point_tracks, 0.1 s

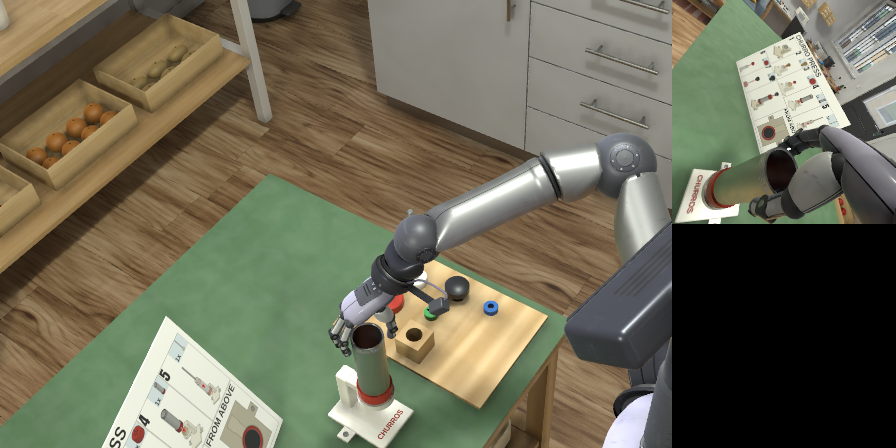R 49 176 1427, 12 67 73, -95 29 -10, 59, tips 13 3 105, 20 75 105, 5 75 105, -8 33 55. Base. Camera 1401, -12 -67 -73
0: (358.9, 289.9, 1.339)
1: (391.7, 330.8, 1.431)
2: (342.3, 346.4, 1.423)
3: (0.013, 0.003, 0.105)
4: (0.020, 0.075, 0.105)
5: (0.005, 0.075, 0.105)
6: (-0.008, 0.033, 0.055)
base: (0.000, 0.000, 0.000)

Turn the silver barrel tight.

0: (359.0, 289.1, 1.339)
1: (384.0, 320.9, 1.445)
2: (349.6, 355.0, 1.410)
5: (0.005, 0.076, 0.105)
